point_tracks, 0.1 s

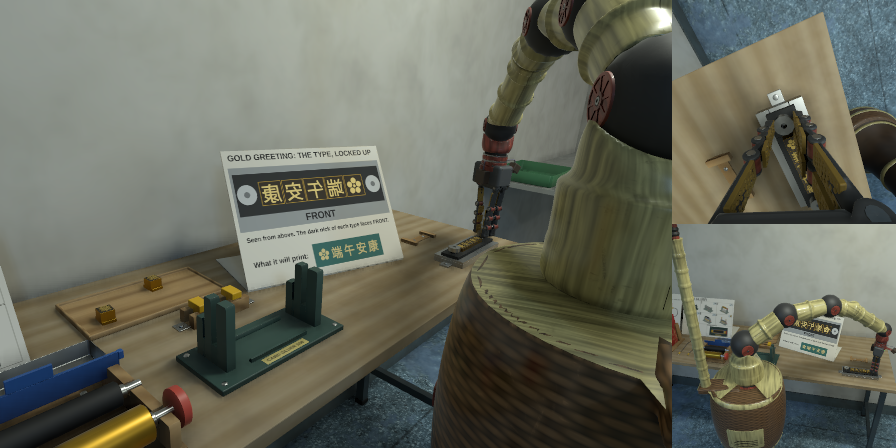R 408 9 1276, -6 95 30, 50 29 -82, 27. Base. Camera 1229, 6 -95 -30
0: (489.3, 184.1, 1.240)
1: (475.9, 223.9, 1.295)
2: (488.7, 228.9, 1.257)
base: (0.000, 0.000, 0.000)

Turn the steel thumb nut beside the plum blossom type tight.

0: (489.4, 184.3, 1.239)
1: (480.5, 224.7, 1.292)
2: (484.4, 228.5, 1.259)
